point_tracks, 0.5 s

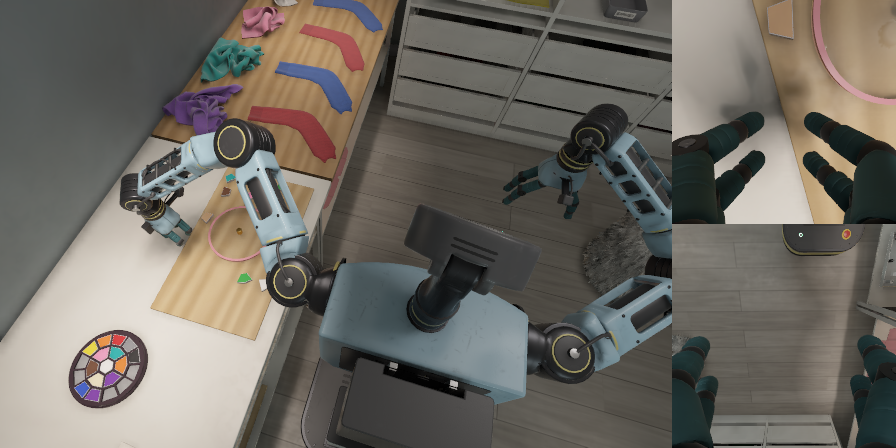R 451 -53 852, -2 51 86, -96 -25 13, 112, tips 19 -66 131, 19 66 131, -19 66 131, -19 -66 131. L -441 26 1057, 3 43 90, 85 46 -25, 30, tips 19 23 131, 19 -23 131, -19 -24 131, -19 24 131. Base. Camera 1791, 2 -50 -86
0: (566.4, 165.1, 0.749)
1: (567.9, 206.6, 0.844)
2: (507.2, 192.3, 0.860)
3: (0.019, -0.066, 0.131)
4: (0.019, 0.066, 0.131)
5: (-0.019, 0.066, 0.131)
6: (-0.019, -0.066, 0.131)
10: (156.0, 212.4, 0.949)
11: (182.3, 236.6, 1.051)
12: (168.7, 228.1, 1.063)
13: (0.019, 0.023, 0.131)
14: (0.019, -0.023, 0.131)
15: (-0.019, -0.024, 0.131)
16: (-0.019, 0.024, 0.131)
base: (0.000, 0.000, 0.000)

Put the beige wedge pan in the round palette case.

0: (566.5, 165.2, 0.749)
1: (567.9, 206.7, 0.844)
2: (507.3, 192.4, 0.861)
10: (189.4, 184.5, 1.018)
11: (211.4, 209.1, 1.120)
12: (197.8, 201.9, 1.132)
15: (-0.019, -0.025, 0.131)
16: (-0.019, 0.025, 0.131)
